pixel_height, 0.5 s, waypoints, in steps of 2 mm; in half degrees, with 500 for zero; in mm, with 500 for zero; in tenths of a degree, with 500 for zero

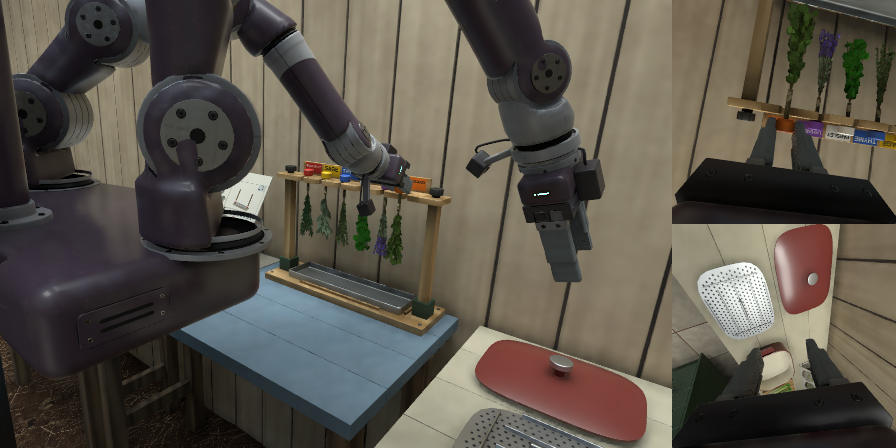R 296 157 483, 43 90 7, 56 -32 76, 60. L 140 144 864, 53 42 74, -81 -1 59, 25. Base. Camera 1277, 1 26 96, 100 -5 0

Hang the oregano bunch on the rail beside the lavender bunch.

R571255560 L408183566499501500493
